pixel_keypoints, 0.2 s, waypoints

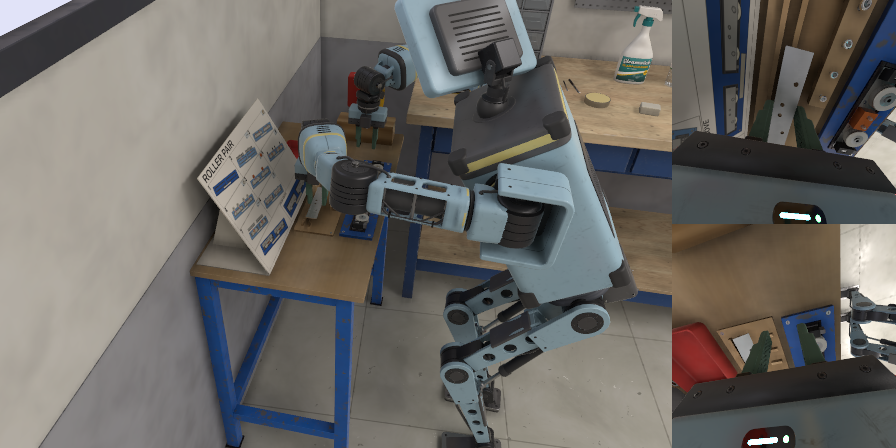R 95 -252 1772, -1 79 61, 97 16 -18, 37. L -52 -69 1576, -1 79 61, 98 13 -16, 30. Base. Camera 951, 1 -79 -61

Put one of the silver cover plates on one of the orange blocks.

R531327500 L490403493497460494482457493 B500500500
